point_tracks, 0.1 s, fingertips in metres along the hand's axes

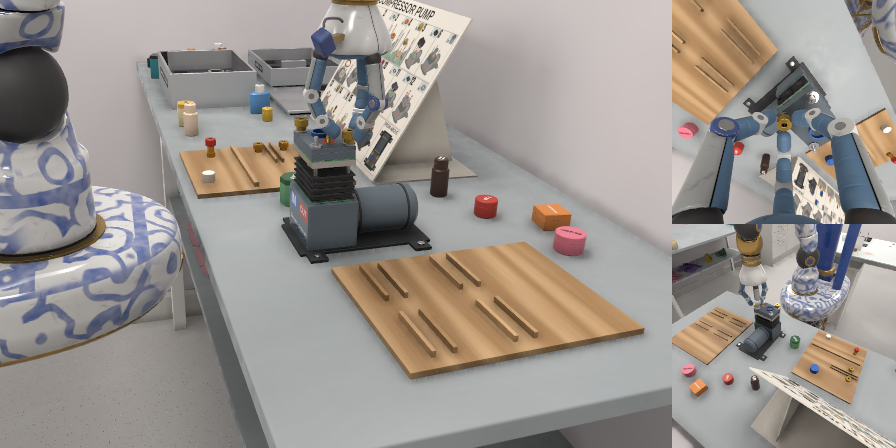R 17 -121 878, -3 92 39, -61 -33 72, 22, tips 0 -19 147, 16 10 146, -16 10 146. Base. Camera 406, 3 -92 -40
0: (352.6, 26.7, 0.831)
1: (359.5, 129.7, 0.863)
2: (338.6, 122.0, 0.893)
3 thumb: (0.000, -0.019, 0.147)
4 index: (0.016, 0.010, 0.146)
5 middle: (-0.016, 0.010, 0.146)
base: (0.000, 0.000, 0.000)

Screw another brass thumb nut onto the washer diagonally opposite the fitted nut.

0: (352.3, 26.8, 0.831)
1: (364.4, 128.2, 0.870)
2: (333.6, 123.6, 0.887)
3 thumb: (0.000, -0.019, 0.146)
5 middle: (-0.016, 0.009, 0.146)
